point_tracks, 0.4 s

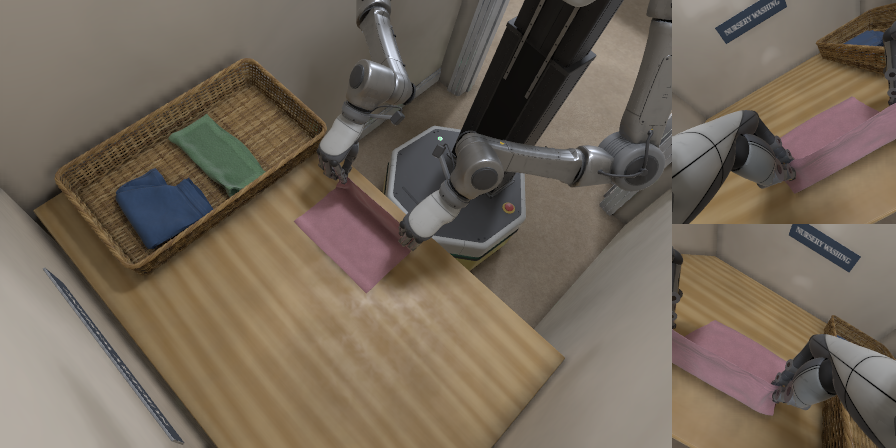R 13 -113 1185, 4 54 84, -72 60 -35, 0, tips 17 42 136, 27 54 136, 6 51 135, -11 51 132. L 157 21 1124, -15 36 92, 72 -60 35, 0, tips 17 -40 136, 24 -54 136, 6 -52 136, -11 -51 131. Base. Camera 1089, 6 -46 -89
0: (339.2, 139.7, 1.084)
1: (343.8, 172.1, 1.189)
2: (337.7, 176.9, 1.182)
3: (0.017, 0.042, 0.136)
4: (0.027, 0.054, 0.136)
5: (0.006, 0.051, 0.135)
6: (-0.011, 0.051, 0.132)
10: (422.5, 211.6, 1.014)
11: (408.8, 229.7, 1.128)
12: (402.8, 235.1, 1.121)
13: (0.017, -0.040, 0.136)
14: (0.024, -0.054, 0.136)
15: (0.006, -0.052, 0.136)
16: (-0.011, -0.051, 0.131)
base: (0.000, 0.000, 0.000)

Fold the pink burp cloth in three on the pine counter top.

0: (332.7, 144.4, 1.078)
1: (337.9, 176.6, 1.182)
2: (331.6, 181.5, 1.175)
3: (0.020, 0.064, 0.128)
4: (0.022, 0.041, 0.131)
5: (0.006, 0.045, 0.132)
10: (416.1, 217.3, 1.007)
11: (403.0, 234.9, 1.121)
12: (396.9, 240.4, 1.114)
13: (0.020, -0.063, 0.127)
14: (0.022, -0.042, 0.131)
15: (0.006, -0.046, 0.132)
16: (-0.011, -0.052, 0.131)
